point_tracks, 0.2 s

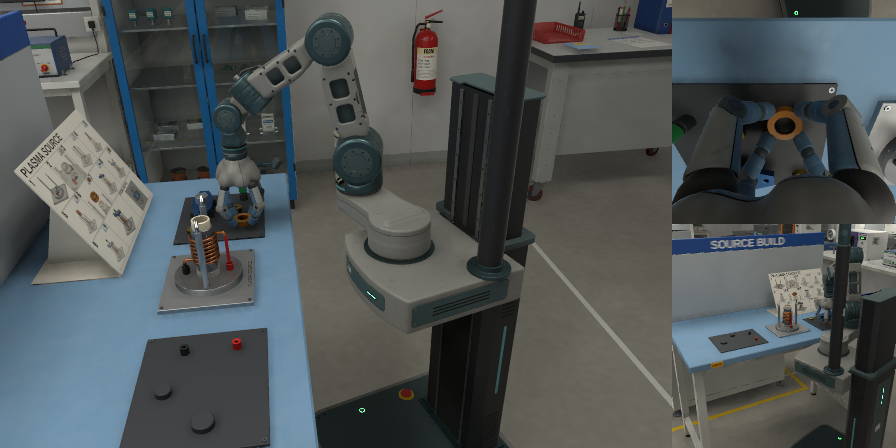R -234 -22 1406, 3 88 47, -61 39 -68, 43, tips 0 -29 157, 31 0 157, 0 32 158, -31 0 157. Base. Camera 1552, -3 -88 -47
0: (236.6, 170.4, 1.350)
1: (251.0, 209.7, 1.428)
2: (232.9, 219.1, 1.385)
3: (0.000, -0.029, 0.157)
4: (0.031, 0.000, 0.157)
5: (0.000, 0.032, 0.158)
6: (-0.031, 0.000, 0.157)
base: (0.000, 0.000, 0.000)

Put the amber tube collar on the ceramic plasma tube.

0: (233.2, 158.9, 1.322)
1: (245.8, 200.7, 1.395)
2: (231.7, 207.8, 1.362)
3: (0.000, -0.020, 0.154)
4: (0.019, 0.000, 0.153)
5: (0.000, 0.019, 0.153)
6: (-0.020, 0.000, 0.153)
